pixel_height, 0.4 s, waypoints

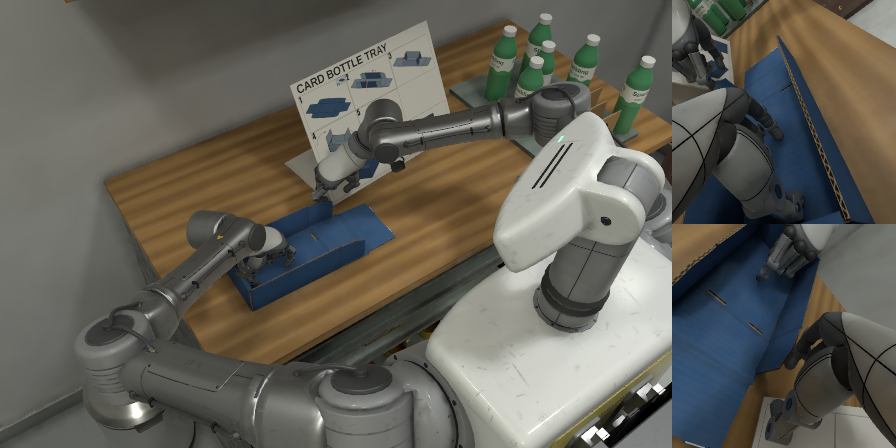R 10 1057 1008, -3 97 26, -90 8 -43, 24, tips 15 22 122, 17 79 124, 7 47 80, -11 43 71. L -126 1099 819, -1 100 1, -77 0 -64, 43, tips 12 -10 131, 16 -92 132, 6 -47 80, -11 -43 71. Base. Camera 1115, 1 75 66, 100 -1 0

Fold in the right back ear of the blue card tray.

R331212059500488499499t500500500i500501500m500500500r500500500 L271277001499501500498t500501501i501504500m500500499r500500500 B500500500
